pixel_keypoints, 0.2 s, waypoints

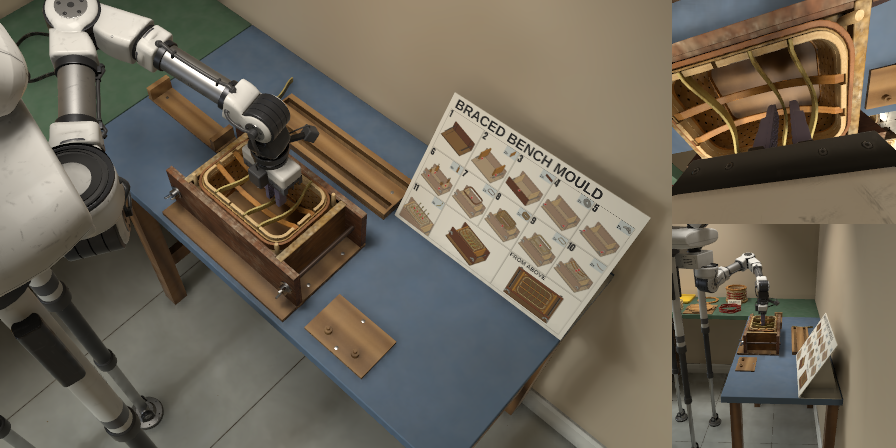R -116 -55 1371, 1 55 84, 72 58 -39, 18. Base. Camera 1264, -1 -54 -84

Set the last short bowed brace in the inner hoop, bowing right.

R434389492432439492446456492 B500500500
